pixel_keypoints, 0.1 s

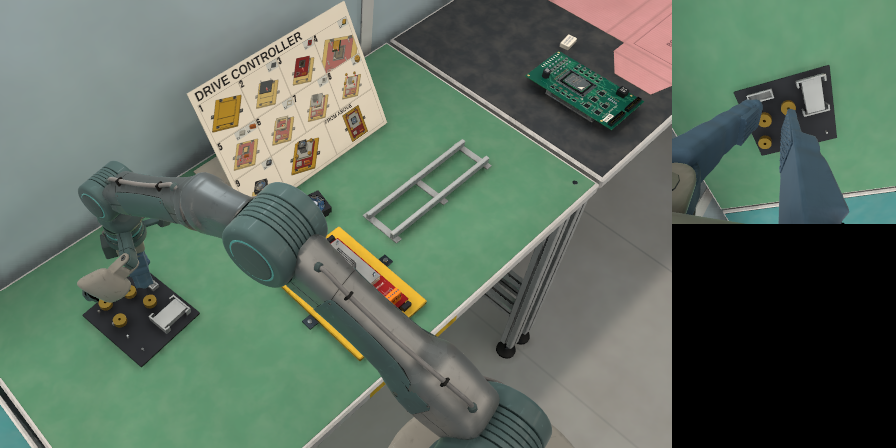R -361 102 1408, 1 63 78, 32 74 -60, 28. Base. Camera 1273, 1 -60 -80

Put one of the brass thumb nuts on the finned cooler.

R278527503290570503297598504
